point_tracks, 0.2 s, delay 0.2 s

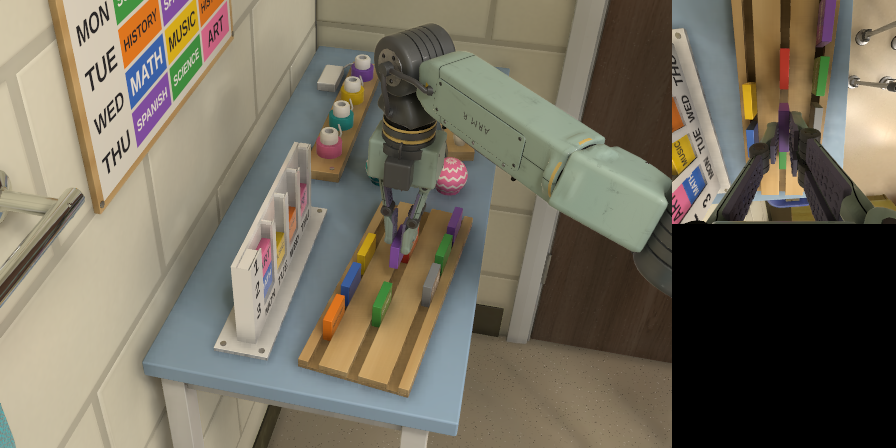R 83 10 1052, -2 78 62, 95 21 -25, 11. Base. Camera 757, 1 -78 -62
0: (405.9, 153.4, 0.977)
1: (387.9, 228.2, 1.056)
2: (411.0, 233.4, 1.048)
base: (0.000, 0.000, 0.000)

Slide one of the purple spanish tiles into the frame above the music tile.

0: (397.8, 121.5, 0.950)
1: (384.0, 204.3, 1.023)
2: (399.4, 202.4, 1.027)
